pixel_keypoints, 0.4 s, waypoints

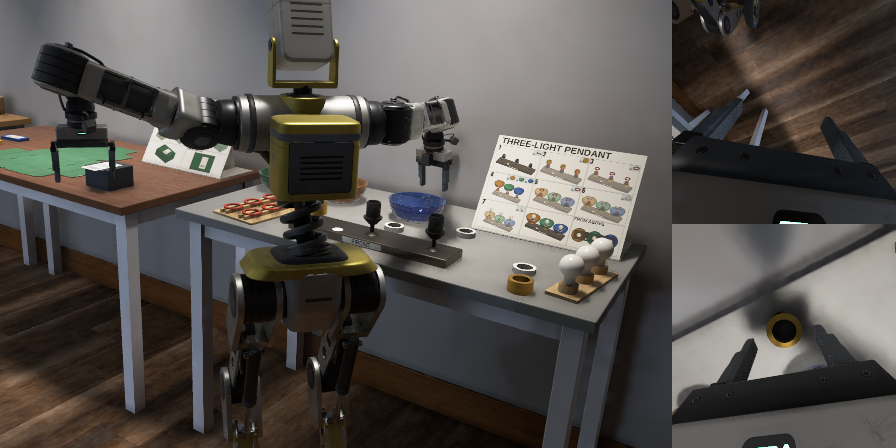R 320 -129 2177, 5 92 40, 71 25 -66, 80. L -595 -114 1578, -5 95 30, -95 5 -30, 110. Base. Camera 599, 5 -95 -30

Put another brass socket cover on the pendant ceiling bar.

R595409507583456506606466507 L247352500 B500500500
